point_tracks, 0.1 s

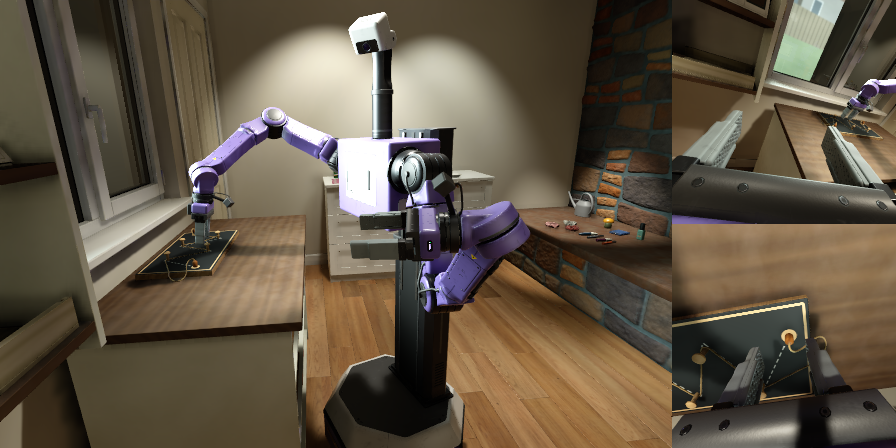R -449 45 1209, -11 96 25, 9 26 -96, 50. L 45 18 605, -97 4 23, 20 -41 89, 94. Base. Camera 473, -4 -96 -27
0: (202.3, 201.5, 1.179)
1: (204.3, 233.4, 1.243)
2: (198.7, 239.5, 1.175)
10: (435.8, 230.9, 0.577)
11: (366.0, 219.9, 0.656)
12: (357.2, 249.8, 0.554)
base: (0.000, 0.000, 0.000)

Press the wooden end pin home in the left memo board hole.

0: (211.3, 190.6, 1.181)
1: (213.3, 222.6, 1.249)
2: (207.8, 228.8, 1.175)
10: (435.6, 231.1, 0.577)
11: (365.8, 220.2, 0.656)
12: (357.0, 250.2, 0.554)
